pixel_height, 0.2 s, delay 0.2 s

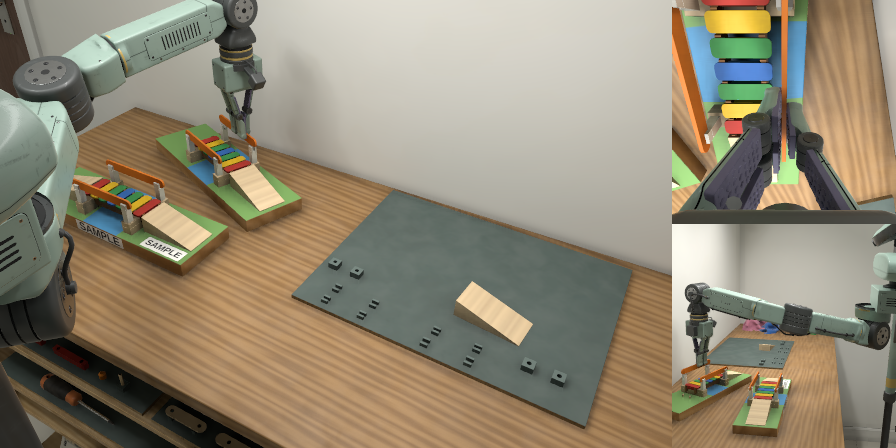R -182 573 1104, 0 100 0, 79 0 61, 3. Base. Camera 693, 1 60 80, 100 -2 0

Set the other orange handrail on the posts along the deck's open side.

R241129114500500500497 B500500500
